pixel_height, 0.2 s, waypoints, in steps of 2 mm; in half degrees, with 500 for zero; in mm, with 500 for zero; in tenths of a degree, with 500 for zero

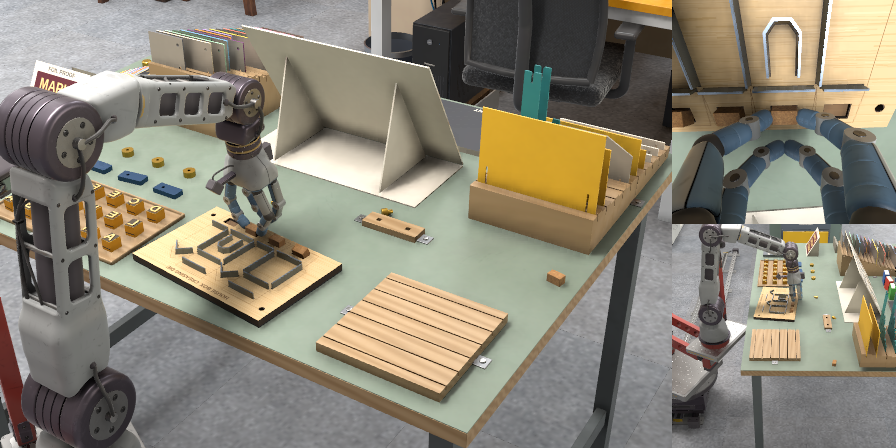R -157 885 1453, 10 99 12, -76 0 65, 22, tips 18 -18 146, 18 20 146, -18 6 147, -18 -6 147. Base. Camera 1758, -1 53 85, 100 3 0

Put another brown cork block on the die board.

R259219436500500500503t500498500i500502500m500502499r500498499 B500500500
